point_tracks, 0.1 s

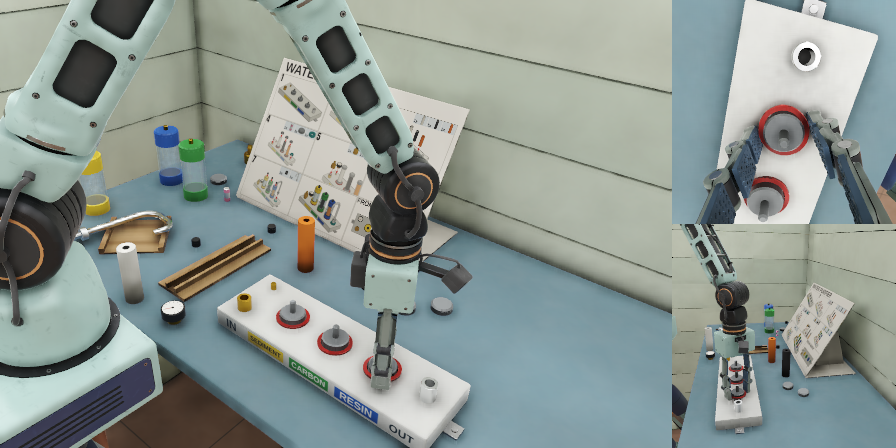R 65 186 806, -3 85 52, -16 51 -84, 50. Base. Camera 1471, 4 -85 -52
0: (389.7, 288.9, 0.743)
1: (384.7, 340.6, 0.836)
2: (380.0, 376.6, 0.776)
base: (0.000, 0.000, 0.000)

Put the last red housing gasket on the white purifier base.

0: (389.7, 289.0, 0.744)
1: (385.2, 337.4, 0.842)
2: (379.5, 380.6, 0.770)
